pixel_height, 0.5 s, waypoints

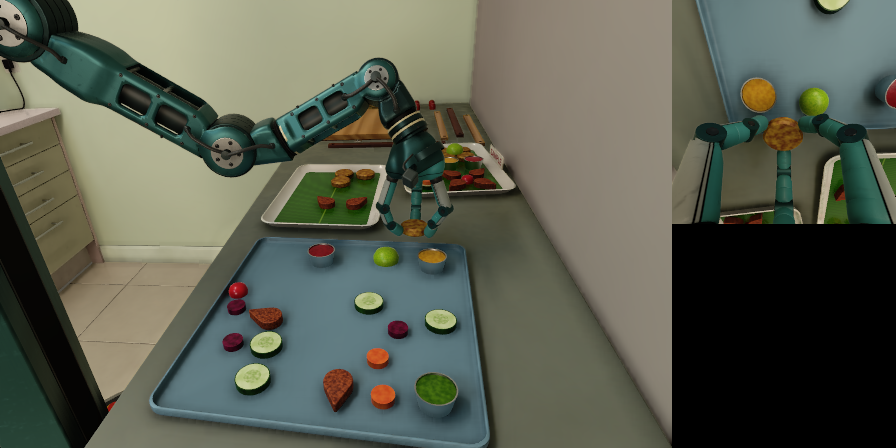R 112 361 684, 0 100 -1, -73 0 69, 41, tips 0 -30 152, 24 14 152, -25 14 152. Base. Camera 427, -3 46 89, 100 6 0

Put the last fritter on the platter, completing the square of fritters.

R378181065501450500484t500504499i494497498m507496498 B500500500
